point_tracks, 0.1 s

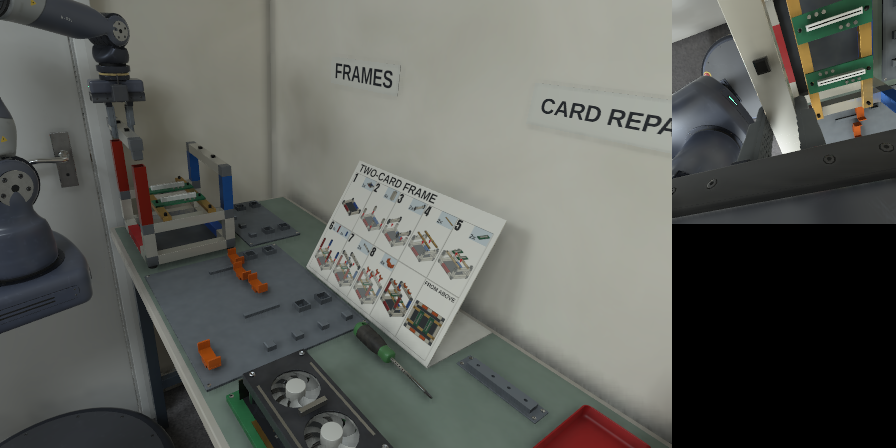R -511 -221 1026, -5 91 41, 82 -20 54, 25. Base. Camera 547, 5 -91 -41
0: (114.1, 78.7, 0.977)
1: (112.1, 131.9, 1.014)
2: (132.3, 130.4, 1.038)
base: (0.000, 0.000, 0.000)

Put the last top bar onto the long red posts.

0: (113.6, 80.1, 0.980)
1: (117.1, 132.7, 1.023)
2: (126.1, 132.0, 1.034)
